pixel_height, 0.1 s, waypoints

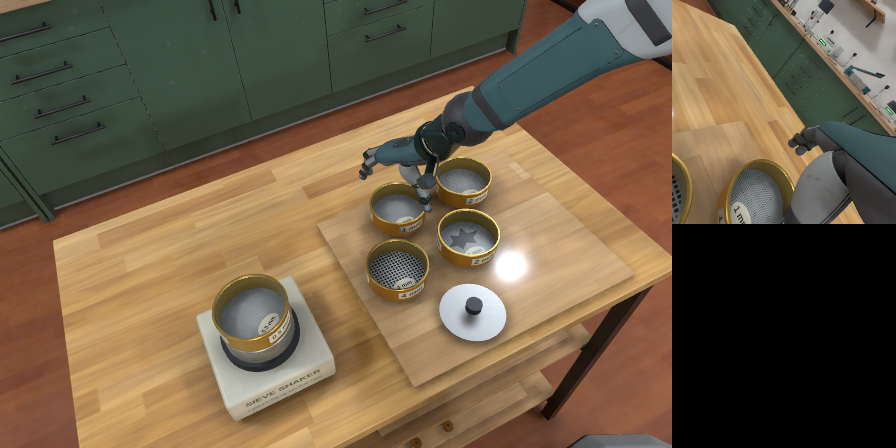R 59 668 630, 0 100 0, -75 0 66, 96, tips 15 -22 117, 22 116 118, 4 117 120. Base. Camera 763, -6 77 64, 100 7 0

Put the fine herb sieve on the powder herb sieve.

R397189092500501500500t500500500i500500500m500499500 B501500501
